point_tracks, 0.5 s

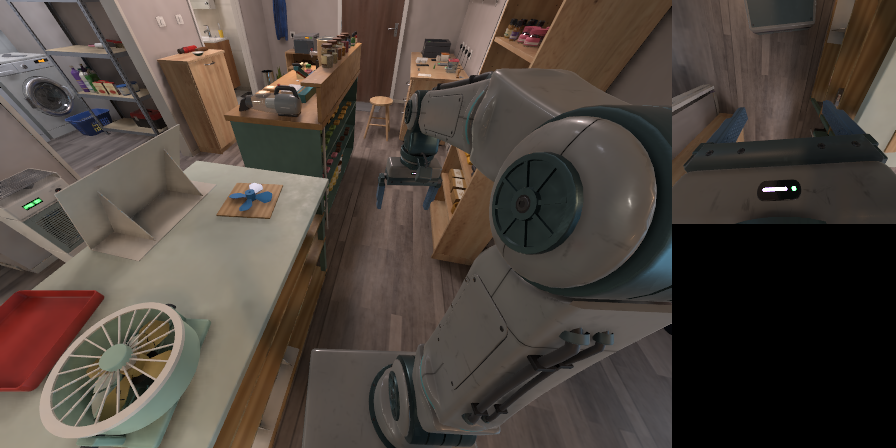R 172 -52 576, 0 69 72, -100 -2 2, 110. Base. Head 2 46. Camera 599, 0 -69 -72
0: (413.6, 161.0, 0.490)
1: (427.3, 203.2, 0.575)
2: (376.5, 202.2, 0.577)
base: (0.000, 0.000, 0.000)
head: (0.030, 0.804)

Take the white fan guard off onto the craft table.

0: (413.1, 161.1, 0.489)
1: (426.9, 203.3, 0.574)
2: (376.0, 202.3, 0.577)
base: (0.016, 0.001, 0.169)
